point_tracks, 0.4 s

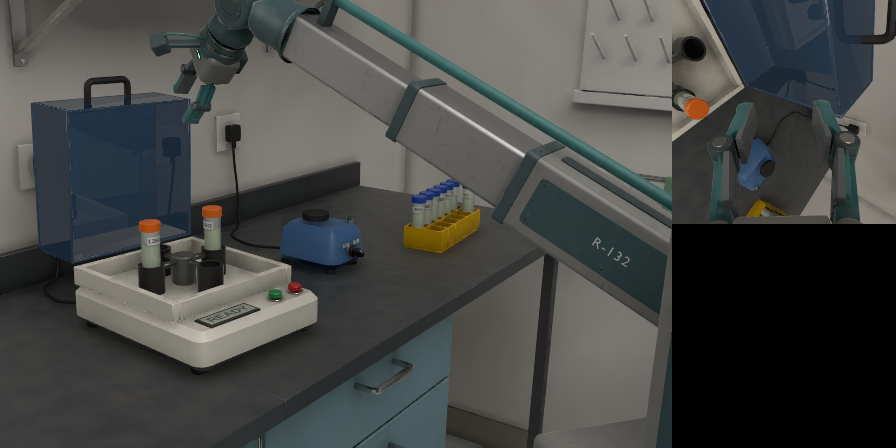R -237 -197 1324, -49 51 70, -32 -86 40, 48. Base. Camera 527, 2 -96 -26
0: (216.3, 50.7, 1.240)
1: (192.1, 117.4, 1.310)
2: (181.5, 83.4, 1.337)
base: (0.000, 0.000, 0.000)

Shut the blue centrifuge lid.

0: (187.4, 37.3, 1.255)
1: (155.0, 92.4, 1.333)
2: (142.2, 54.0, 1.342)
